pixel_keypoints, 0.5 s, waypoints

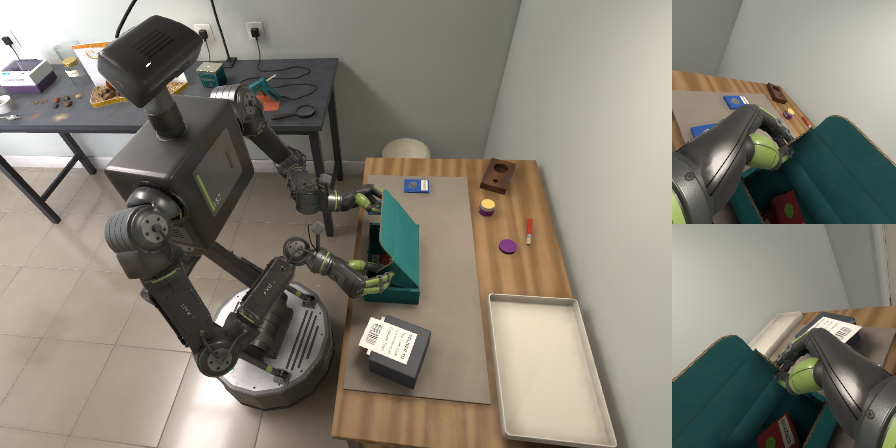R 121 120 970, 93 -5 37, 29 70 -65, 1, tips 16 38 124, 24 55 126, 7 54 126, -10 43 56, -22 41 51. L 144 -37 1094, 83 54 -16, -54 67 -51, 0, tips 16 -40 124, 24 -55 126, 6 -55 125, -10 -43 56, -22 -41 51. Base. Camera 1764, -9 -64 -76

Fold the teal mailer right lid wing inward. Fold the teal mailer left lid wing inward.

R500584519544574518546580523t501511496i498490496m499493497r500499500l501499501 L513451512547489515549485511t502489496i498509497m500506497r500500500l501500500 B500500500
